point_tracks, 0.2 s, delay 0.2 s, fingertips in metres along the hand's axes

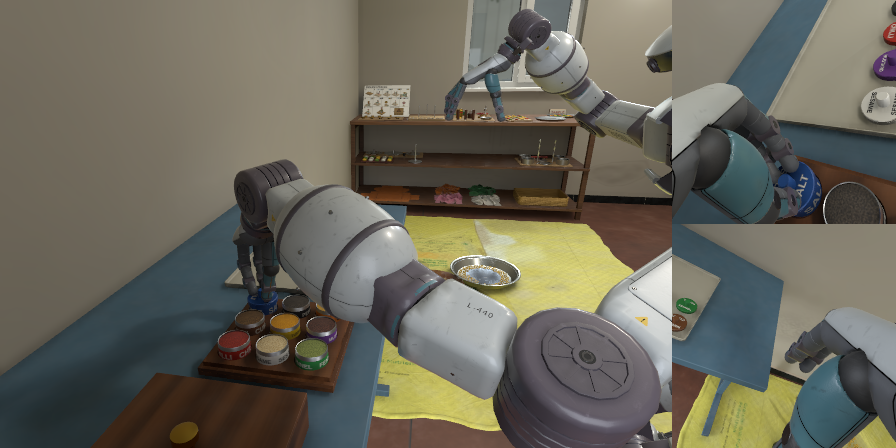R 400 -314 1240, 2 94 35, -91 -13 39, 119, tips 21 -14 152, 30 130 154, 6 130 155. L -140 121 820, 2 94 35, 56 28 -78, 16, tips 21 -40 153, 34 -77 155, 9 -76 154. Base. Camera 1265, -2 -94 -35
0: (477.9, 69.9, 1.199)
1: (499.4, 114.8, 1.214)
2: (449.3, 113.4, 1.267)
3 thumb: (0.021, -0.014, 0.152)
4 index: (0.030, 0.130, 0.154)
5 middle: (0.006, 0.130, 0.155)
10: (255.9, 227.9, 0.778)
11: (265.3, 290.5, 0.805)
12: (257.3, 283.0, 0.834)
13 thumb: (0.021, -0.040, 0.153)
14 index: (0.034, -0.077, 0.155)
15 middle: (0.009, -0.076, 0.154)
base: (0.000, 0.000, 0.000)

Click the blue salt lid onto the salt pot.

0: (477.8, 69.9, 1.199)
1: (499.4, 114.8, 1.214)
2: (449.3, 113.4, 1.267)
10: (259.4, 215.4, 0.780)
11: (269.2, 278.7, 0.806)
12: (259.9, 270.6, 0.838)
13 thumb: (0.021, -0.037, 0.153)
15 middle: (0.009, -0.078, 0.154)
